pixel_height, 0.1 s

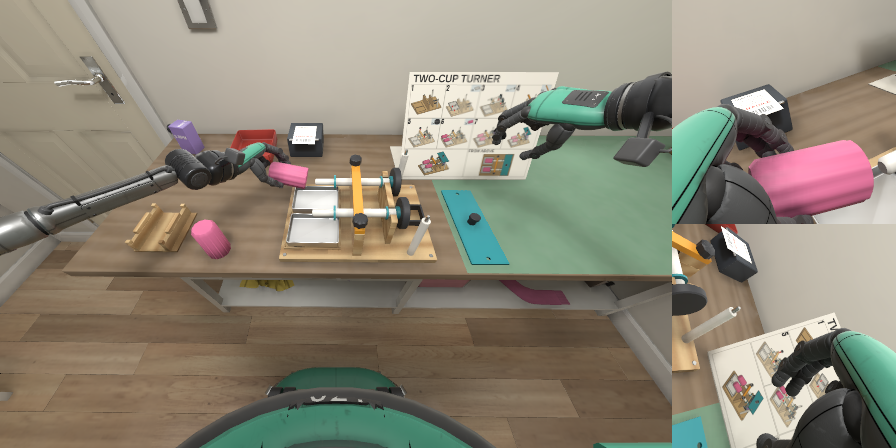R 353 251 398, 6 91 41, -69 -25 67, 41, tips 15 19 124, 24 75 126, 6 75 126, -10 40 66, -22 39 60. L -144 383 475, 54 81 21, -14 33 -93, 48, tips 15 -16 124, 24 -80 125, 7 -78 125, -10 -43 56, -22 -42 50. Base. Head 0 46. Camera 494, 0 78 62, 100 0 0

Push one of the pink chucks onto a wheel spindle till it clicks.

R513144243500500500499t500500500i500499499m500500500l500500500 L282178101493493487485t503464490i499518497m499518495r500501500l500500500 B500500500
